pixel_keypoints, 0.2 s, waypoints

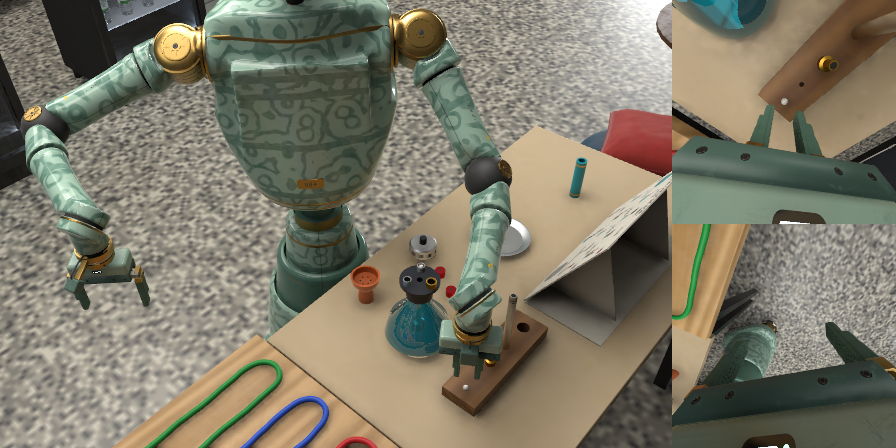R -437 152 1369, 6 74 67, -100 5 3, 110. L 255 285 1341, 7 73 68, 98 9 -19, 28. Base. Camera 1213, -6 -74 -67

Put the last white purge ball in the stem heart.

R263549500 L633665508642725507617720507 B500500500
